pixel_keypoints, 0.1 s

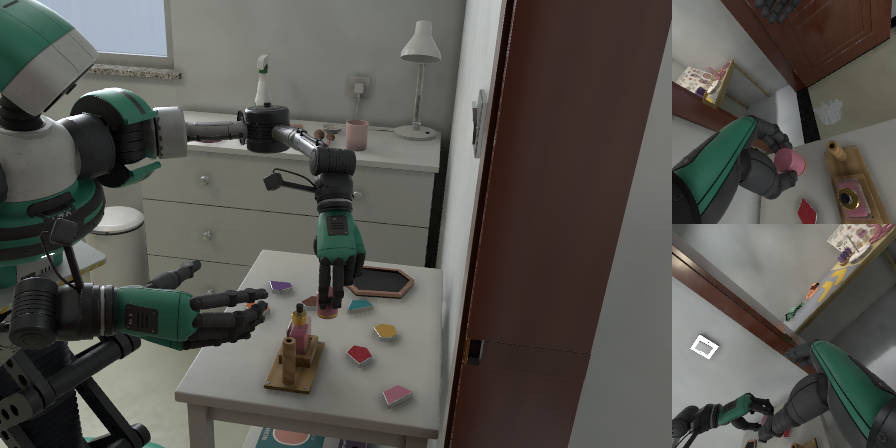R -143 75 820, 58 -24 78, 80 32 -51, 96, tips 15 -12 123, 21 106 124, 4 106 125, -13 107 122, -28 104 102. L -14 117 1059, -4 91 40, -14 -41 90, 27, tips 15 -27 124, 25 -69 125, 5 -69 125, -10 -42 56, -22 -42 51. Camera 708, 4 -91 -41

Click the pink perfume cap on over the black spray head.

R313633501358560501422610501 L474487532471575524473589538t503469489i497516495m500515494r500500500l501501501
